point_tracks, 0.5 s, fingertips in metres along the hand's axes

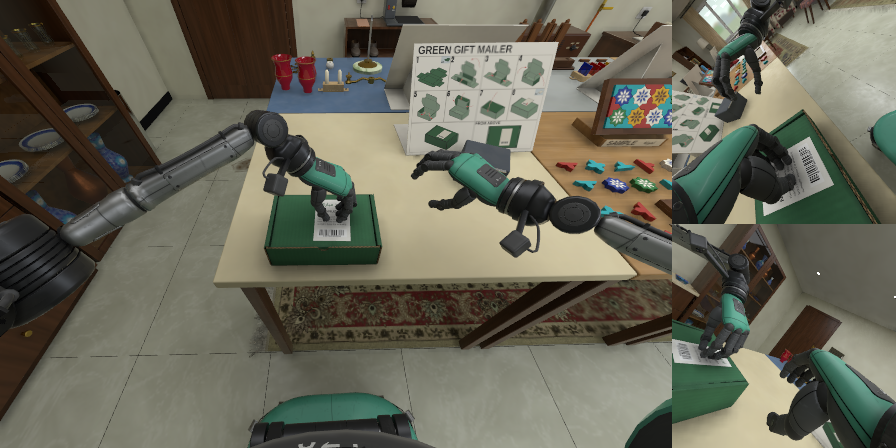R 181 -71 499, -43 11 90, -50 -86 -13, 52, tips 15 13 124, 21 80 125, 4 80 125, -12 81 122, -27 83 109. L -6 -17 530, -2 63 78, -100 4 -6, 12, tips 15 -33 124, 21 -60 125, 4 -60 125, -13 -61 122, -27 -64 109. Base. Head -3 43. Camera 1283, 1 -63 -77
0: (483.5, 169.2, 0.392)
1: (433.7, 203.2, 0.504)
2: (417.6, 171.7, 0.495)
3 thumb: (0.015, 0.013, 0.124)
4 index: (0.021, 0.080, 0.125)
5 middle: (0.004, 0.080, 0.125)
6 ring: (-0.012, 0.081, 0.122)
7 little: (-0.027, 0.083, 0.109)
10: (332.7, 170.2, 0.437)
11: (324.4, 215.5, 0.529)
12: (339.5, 214.8, 0.531)
13 thumb: (0.015, -0.033, 0.124)
14 index: (0.021, -0.060, 0.125)
15 middle: (0.004, -0.060, 0.125)
16 ring: (-0.013, -0.061, 0.122)
17 little: (-0.027, -0.064, 0.109)
base: (0.000, 0.000, 0.000)
head: (-0.052, 0.752)

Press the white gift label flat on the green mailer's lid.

0: (483.1, 169.2, 0.394)
1: (433.7, 203.3, 0.506)
2: (417.5, 171.7, 0.496)
5 middle: (0.004, 0.081, 0.125)
10: (311.7, 154.9, 0.411)
11: (303.6, 205.8, 0.502)
12: (325.6, 205.0, 0.504)
13 thumb: (0.015, -0.026, 0.125)
14 index: (0.021, -0.067, 0.126)
15 middle: (0.004, -0.067, 0.126)
16 ring: (-0.013, -0.068, 0.122)
17 little: (-0.027, -0.070, 0.109)
head: (-0.049, 0.753)
